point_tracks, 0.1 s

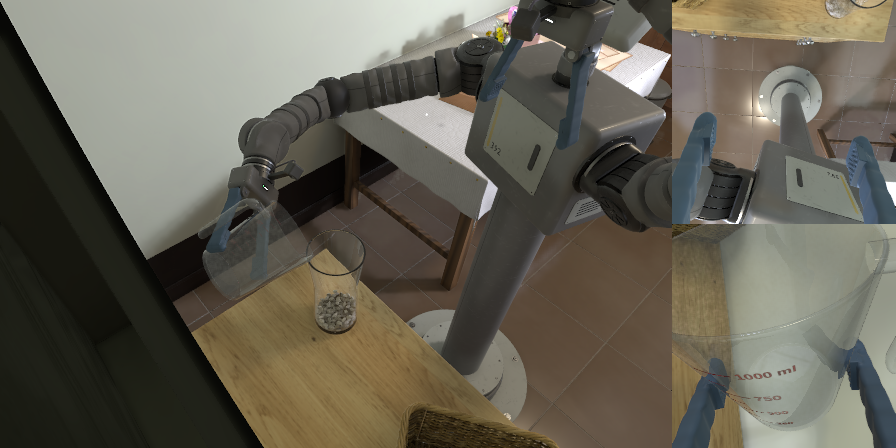R -165 61 794, -10 89 -44, -41 -44 -80, 110. L 270 -156 659, 0 68 73, -56 -61 56, 124. Camera 877, 0 -68 -73
0: (251.2, 197.7, 0.847)
1: (258.9, 272.2, 0.845)
2: (215.0, 242.9, 0.742)
10: (554.9, 30.1, 0.572)
11: (487.7, 90.7, 0.700)
12: (568.2, 139.0, 0.619)

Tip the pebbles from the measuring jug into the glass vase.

0: (241.0, 207.2, 0.852)
1: (257.6, 278.5, 0.853)
2: (205.4, 261.4, 0.763)
10: (555.0, 30.2, 0.571)
11: (487.8, 90.7, 0.700)
12: (568.3, 139.0, 0.619)
